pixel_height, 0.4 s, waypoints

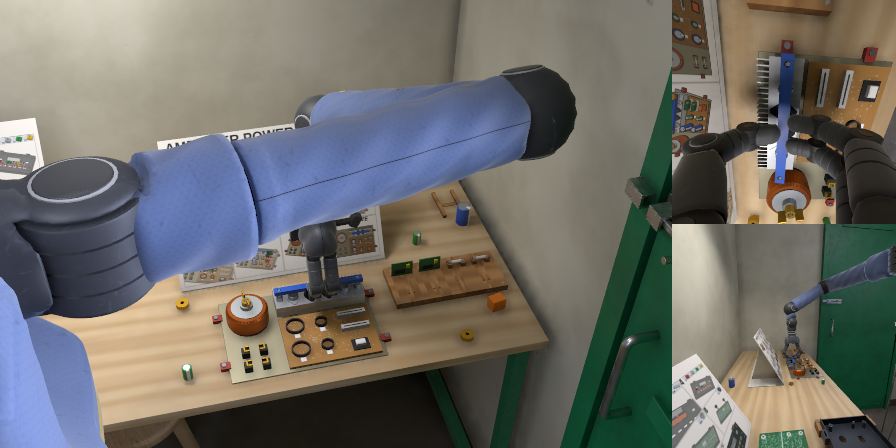R -40 1126 1134, 0 100 -4, 23 -4 -97, 6, tips 0 -16 159, 15 13 160, -15 13 160. Base. Camera 1180, 0 65 76, 100 1 0

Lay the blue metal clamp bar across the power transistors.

R317287044500500500494t500516489i500488493m500488494
